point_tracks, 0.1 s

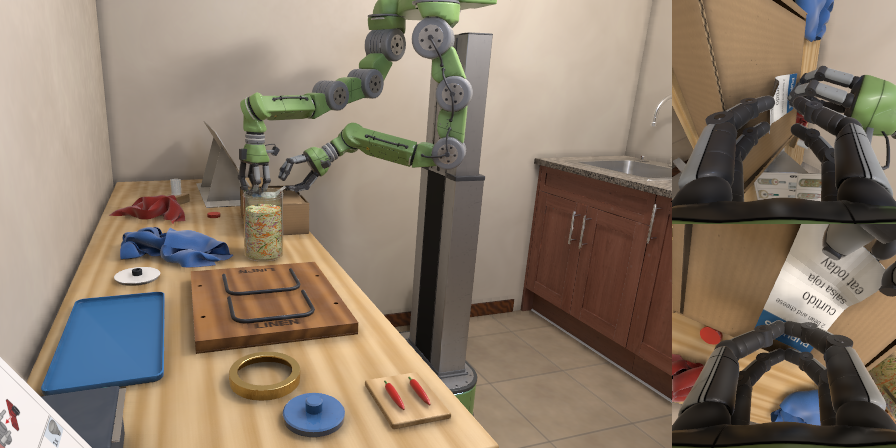R -255 -100 1600, -7 96 27, 71 23 -66, 0, tips 19 -5 143, 18 6 143, -18 6 143, -18 -5 143. L -155 -135 1618, -82 56 -11, -48 -79 -39, 19, tips 18 17 147, 18 -18 147, -18 -25 150, -18 17 147. Base. Camera 460, 2 -96 -28
0: (253.6, 151.9, 1.568)
1: (250.8, 190.0, 1.607)
2: (254.7, 191.2, 1.593)
3: (0.019, -0.005, 0.143)
4: (0.018, 0.006, 0.143)
5: (-0.018, 0.006, 0.143)
6: (-0.018, -0.005, 0.143)
10: (317.3, 159.2, 1.632)
11: (282.3, 174.8, 1.610)
12: (288.8, 185.1, 1.626)
13: (0.018, 0.017, 0.147)
14: (0.018, -0.018, 0.147)
15: (-0.018, -0.025, 0.150)
16: (-0.018, 0.017, 0.147)
base: (0.000, 0.000, 0.000)

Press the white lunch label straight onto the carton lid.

0: (254.2, 156.2, 1.574)
1: (251.5, 194.0, 1.613)
2: (255.4, 195.3, 1.599)
3: (0.018, -0.006, 0.145)
4: (0.018, 0.004, 0.144)
5: (-0.018, 0.003, 0.143)
6: (-0.018, -0.003, 0.143)
10: (320.1, 157.2, 1.633)
11: (285.4, 173.2, 1.613)
12: (291.8, 183.2, 1.628)
14: (0.018, -0.017, 0.146)
15: (-0.018, -0.013, 0.144)
16: (-0.018, 0.016, 0.147)
